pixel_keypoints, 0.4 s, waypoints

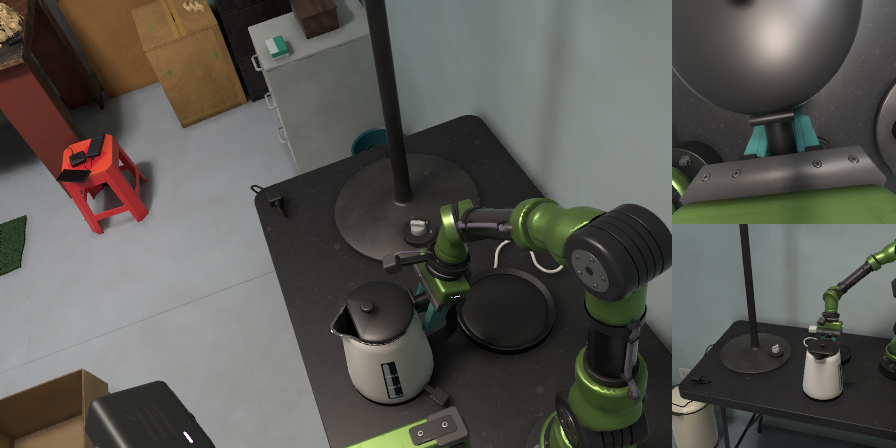R 155 156 1007, -12 72 68, -30 -68 67, 28. Camera 1012, -19 -64 -75

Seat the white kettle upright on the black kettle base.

R605549477590628489586614470
